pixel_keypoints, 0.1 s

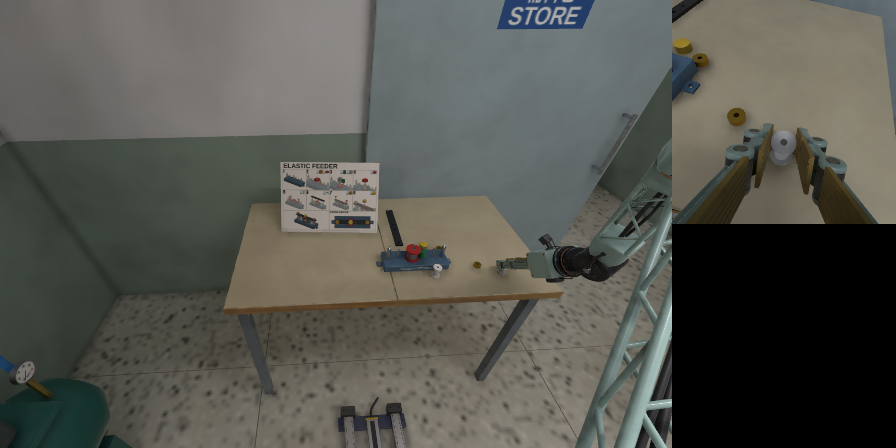R 632 146 1116, -16 15 98, 97 -14 18, 30. Camera 1670, 0 -78 -63

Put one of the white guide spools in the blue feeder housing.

R696552494665555495674553493
